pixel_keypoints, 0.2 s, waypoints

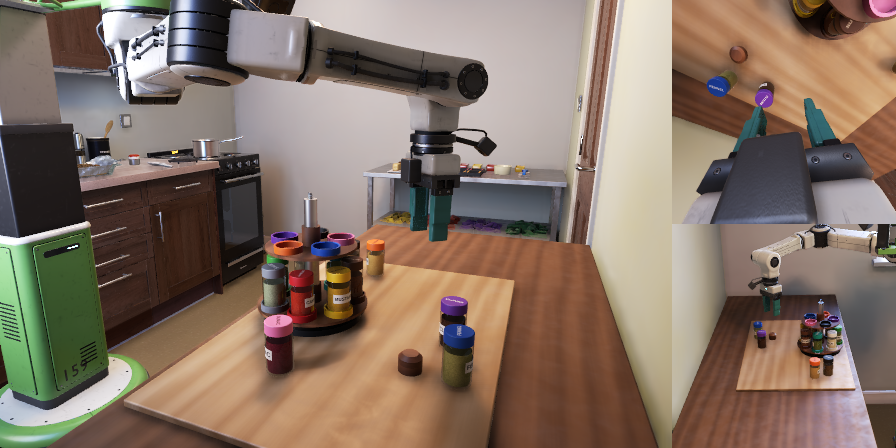R 150 7 735, 0 97 24, -29 -23 93, 56. Base. Camera 386, -1 -97 -24

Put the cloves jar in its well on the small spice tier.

R613434474620557473599535477 B500500500
